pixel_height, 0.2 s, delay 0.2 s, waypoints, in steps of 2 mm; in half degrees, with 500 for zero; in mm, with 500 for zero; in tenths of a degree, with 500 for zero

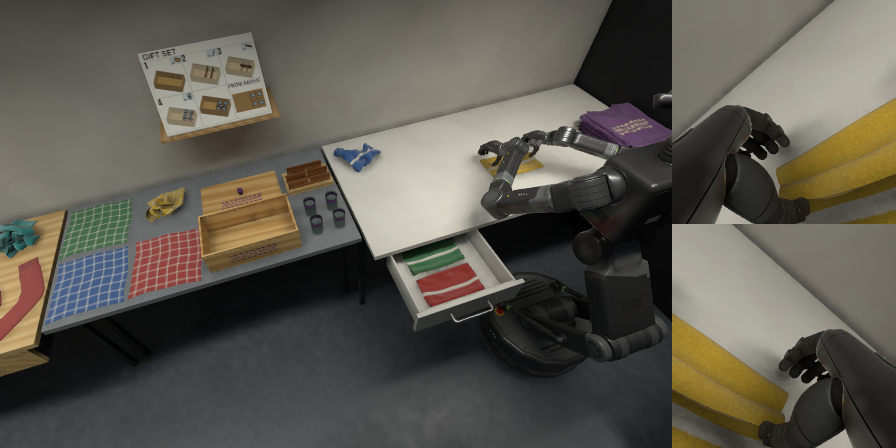R 867 1164 1413, -6 98 21, -30 -21 93, 58, tips 15 10 124, 21 83 125, 4 84 125, -13 84 121, -28 86 109. L 677 1164 1360, -6 98 19, 30 20 -93, 58, tips 15 -10 124, 21 -83 125, 4 -84 125, -12 -83 122, -27 -86 109. Base. Camera 2004, -4 76 64, 100 6 0

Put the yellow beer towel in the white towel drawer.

R523146422500500500501t500500500i500500500m500500500r500500500l500500500 L487155421496501499499i500500500m500501500r500500500l500500500 B500500500
